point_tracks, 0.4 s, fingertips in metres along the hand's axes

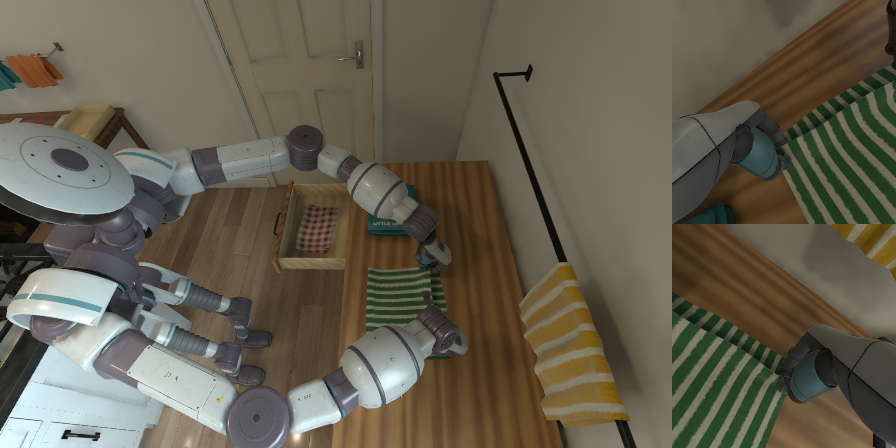R 304 377 996, -24 54 81, 97 20 15, 0, tips 22 54 151, 30 70 155, 6 65 153. L 314 158 1146, -22 55 81, -97 -20 -14, 0, tips 22 -54 151, 30 -72 154, 6 -68 153. Base. Camera 1886, -12 -58 -81
0: (455.0, 335.8, 0.899)
1: (430.9, 345.3, 0.994)
2: (436.9, 346.3, 0.998)
3 thumb: (0.022, 0.054, 0.151)
4 index: (0.030, 0.070, 0.155)
5 middle: (0.006, 0.065, 0.153)
10: (440.2, 251.5, 1.050)
11: (421.1, 267.1, 1.145)
12: (426.4, 268.2, 1.148)
13 thumb: (0.022, -0.054, 0.151)
14 index: (0.030, -0.072, 0.154)
15 middle: (0.006, -0.068, 0.153)
base: (0.000, 0.000, 0.000)

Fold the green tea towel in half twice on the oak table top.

0: (456.8, 336.7, 0.903)
1: (433.0, 346.3, 0.999)
2: (438.9, 347.3, 1.002)
3 thumb: (0.023, 0.067, 0.147)
4 index: (0.029, 0.056, 0.150)
5 middle: (0.007, 0.062, 0.152)
10: (442.0, 252.7, 1.054)
11: (422.8, 268.2, 1.149)
12: (428.1, 269.2, 1.152)
13 thumb: (0.023, -0.064, 0.147)
14 index: (0.029, -0.062, 0.150)
15 middle: (0.006, -0.065, 0.152)
